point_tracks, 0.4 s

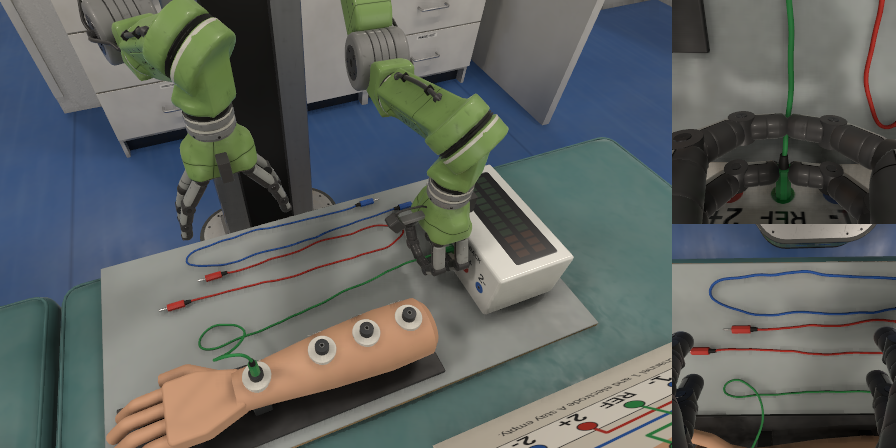R -152 -22 639, 0 65 76, 93 -28 24, 126, tips 18 -74 147, 18 74 147, -18 74 147, -18 -74 147. L 153 57 703, -1 65 76, -34 -71 61, 0, tips 18 7 131, 18 -4 131, -18 -10 129, -18 11 129. Base. Camera 612, 0 -65 -76
0: (216.4, 145.3, 0.548)
1: (183.8, 222.2, 0.622)
2: (280.4, 195.5, 0.657)
3: (0.018, -0.074, 0.147)
4: (0.018, 0.074, 0.147)
5: (-0.018, 0.074, 0.147)
6: (-0.018, -0.074, 0.147)
10: (442.7, 208.1, 0.611)
11: (425.3, 253.1, 0.709)
12: (431.1, 262.4, 0.696)
13: (0.018, 0.007, 0.131)
14: (0.018, -0.004, 0.131)
15: (-0.018, -0.010, 0.129)
16: (-0.018, 0.011, 0.129)
base: (0.000, 0.000, 0.000)

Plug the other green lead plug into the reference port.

0: (217.7, 144.8, 0.548)
1: (184.7, 221.7, 0.622)
2: (281.2, 195.2, 0.657)
10: (442.0, 208.5, 0.611)
11: (424.5, 253.4, 0.708)
12: (430.4, 262.8, 0.695)
13: (0.018, -0.012, 0.114)
14: (0.018, 0.024, 0.105)
15: (-0.018, 0.016, 0.109)
16: (-0.018, -0.016, 0.109)
base: (0.000, 0.000, 0.001)
